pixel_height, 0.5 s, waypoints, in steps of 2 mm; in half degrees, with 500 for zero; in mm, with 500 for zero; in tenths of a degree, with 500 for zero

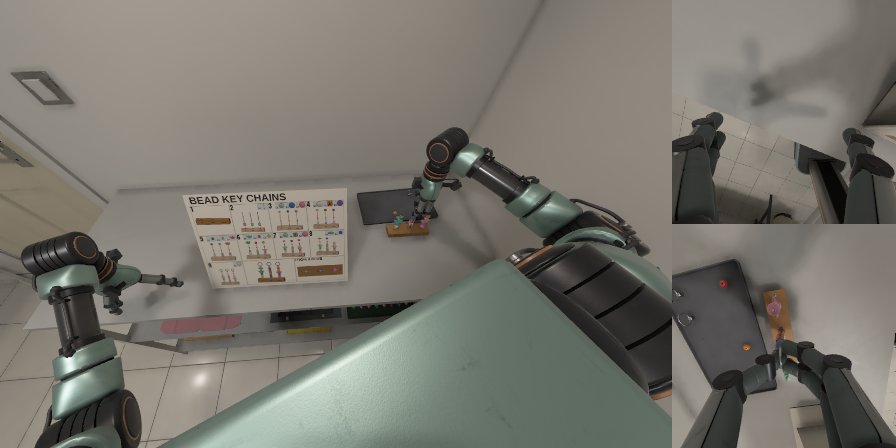R 260 555 451, 0 100 0, -5 0 -100, 0, tips 0 -6 145, 12 4 146, -12 4 146. L -512 610 198, 0 100 0, 90 0 44, 126, tips 0 75 145, 12 -74 147, -12 -74 147. Base. Camera 1486, 0 81 58, 100 0 0

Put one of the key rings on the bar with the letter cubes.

R416211462500501500500t500507497i500495498m500495498 L147294438 B500500500
